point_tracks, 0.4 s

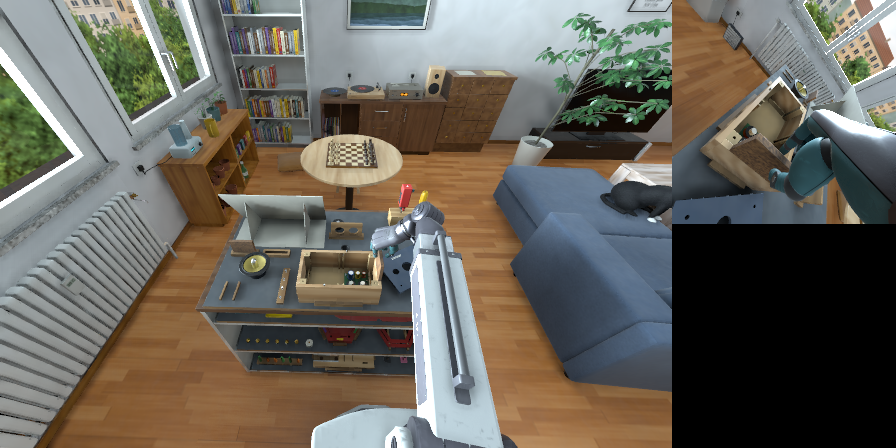R 157 108 857, 6 58 81, -100 0 7, 9, tips 15 28 122, 15 67 123, 6 36 86, -9 31 78, -18 32 70. Base. Camera 879, 0 -73 -69
0: (384.1, 235.5, 0.759)
1: (384.7, 254.1, 0.856)
2: (376.2, 254.0, 0.858)
3: (0.015, 0.028, 0.122)
4: (0.015, 0.067, 0.123)
5: (0.006, 0.036, 0.086)
6: (-0.009, 0.031, 0.078)
7: (-0.018, 0.032, 0.070)
base: (0.000, 0.000, 0.000)

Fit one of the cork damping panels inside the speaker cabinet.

0: (384.0, 235.0, 0.758)
1: (383.2, 253.6, 0.855)
2: (377.4, 253.6, 0.856)
3: (0.015, 0.034, 0.122)
4: (0.016, 0.061, 0.122)
5: (0.006, 0.036, 0.087)
7: (-0.018, 0.033, 0.071)
